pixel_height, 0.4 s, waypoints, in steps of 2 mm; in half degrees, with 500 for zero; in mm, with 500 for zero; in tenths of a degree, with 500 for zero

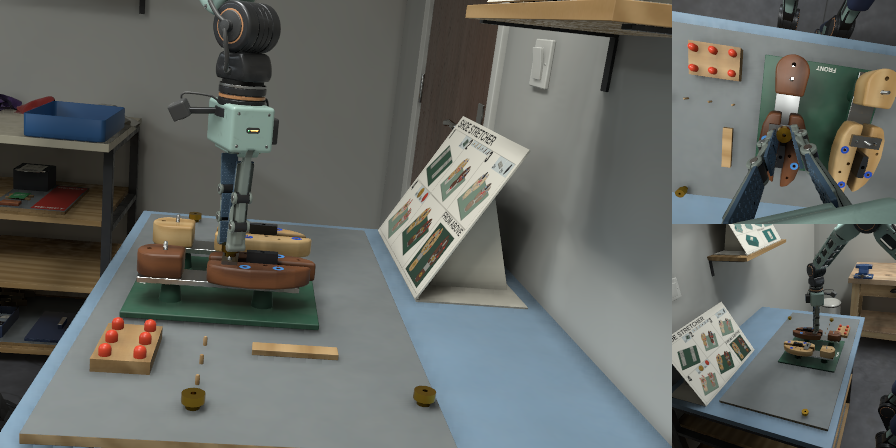R -115 300 1058, 0 100 0, -47 0 89, 24. Base. Camera 1229, 3 25 97, 99 -10 0

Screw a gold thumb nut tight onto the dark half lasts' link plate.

R231232464500500500515 B500500500
